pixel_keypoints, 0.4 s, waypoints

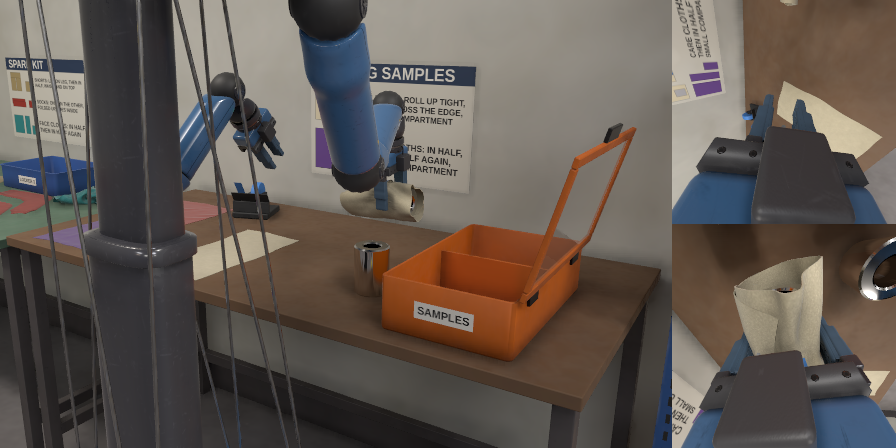R 134 -60 1633, 7 93 36, -55 34 -76, 82. L -149 -157 1599, 36 57 74, -41 81 -42, 30. Base. Camera 560, 0 -96 -27

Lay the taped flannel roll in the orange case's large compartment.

R552387499563450497545468501 L413349499432412499441388499 B497493500
